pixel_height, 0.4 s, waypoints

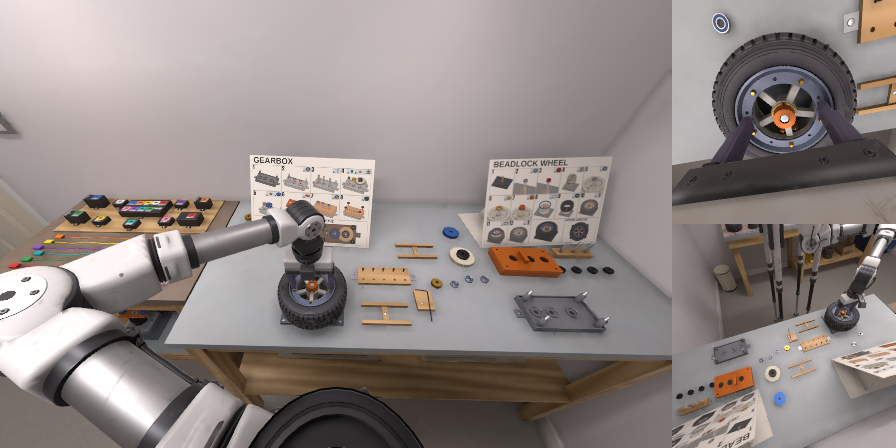R -64 538 366, 0 100 1, 100 0 -1, 87. Base. Head 0 42. Camera 628, 0 67 75, 100 0 0

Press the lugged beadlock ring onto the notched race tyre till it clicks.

R311283088499500500500 B500500500 E498501
